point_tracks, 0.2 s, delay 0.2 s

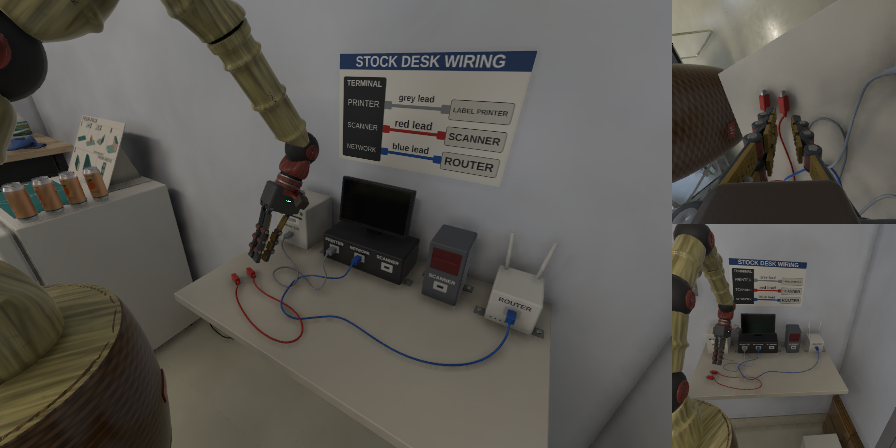R -187 73 755, -38 91 14, 68 18 71, 20. Base. Camera 483, 1 -88 -47
0: (277.7, 208.1, 0.738)
1: (253.9, 250.9, 0.741)
2: (267.4, 252.6, 0.769)
base: (0.000, 0.000, 0.000)

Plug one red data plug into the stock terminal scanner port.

0: (275.8, 211.1, 0.739)
1: (252.0, 253.9, 0.741)
2: (265.5, 255.5, 0.770)
